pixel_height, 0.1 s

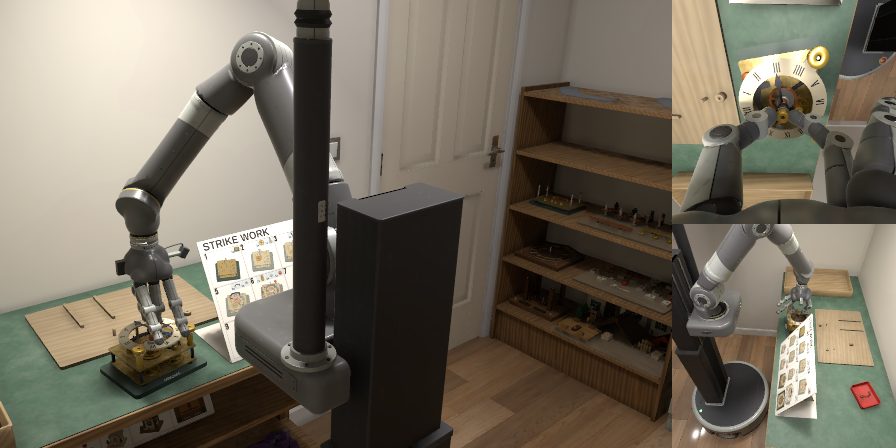R -403 704 1267, 0 100 0, 61 0 -80, 14, tips 0 -21 176, 30 120 161, 0 16 178, -30 124 157. Base. Camera 842, 1 35 94, 100 -3 0

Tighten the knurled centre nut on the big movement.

R149315138500500500486t500511496i500495504m500489495r500492507 B500500500
